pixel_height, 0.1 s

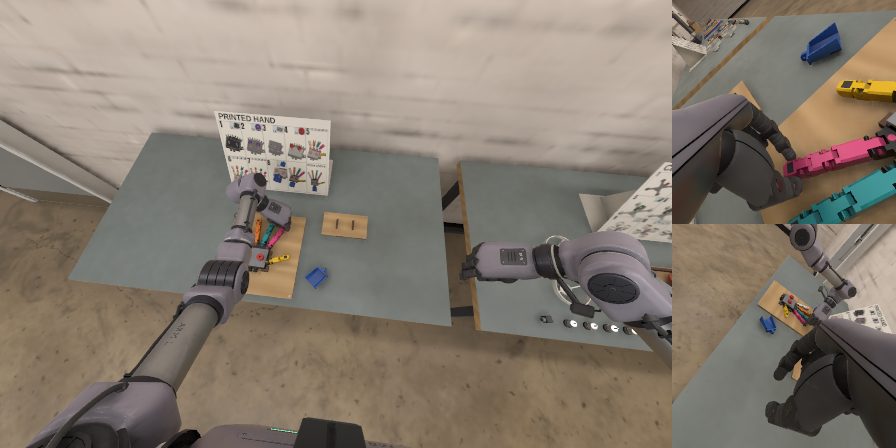R 330 545 96, 0 100 0, -98 0 20, 13, tips 15 27 124, 22 67 126, 5 44 74, -11 40 66, -27 38 59. L -205 814 334, 1 100 -1, -96 1 29, 9, tips 15 -28 124, 22 -60 126, 5 -45 63, -12 -43 56, -28 -40 51. Base. Camera 843, 0 92 39, 100 0 0

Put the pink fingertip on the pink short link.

R472275298500500500501t500500500i500500500m500500500r500500500l500500500 L283226029500500500507t501504500i501495500m500502506r500502505l500502505 B500500500
